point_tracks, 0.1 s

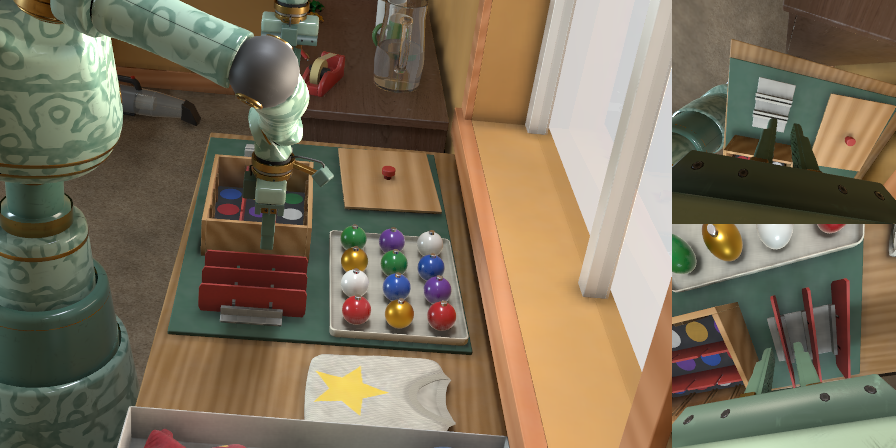R -115 21 1722, -10 85 51, 1 51 -86, 28. L -100 -304 2085, -9 85 51, 100 8 5, 20. Base. Camera 1768, 9 -86 -51
0: (271.3, 172.2, 1.661)
1: (267.1, 227.9, 1.743)
2: (265.9, 242.9, 1.702)
10: (289.7, 16.3, 2.024)
11: (295.6, 73.8, 2.086)
12: (275.7, 72.1, 2.084)
base: (0.000, 0.000, 0.000)

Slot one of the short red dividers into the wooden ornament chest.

0: (262.8, 182.6, 1.671)
1: (259.5, 237.6, 1.753)
2: (257.8, 252.6, 1.712)
10: (289.7, 16.3, 2.024)
11: (295.6, 73.8, 2.086)
12: (275.6, 72.2, 2.084)
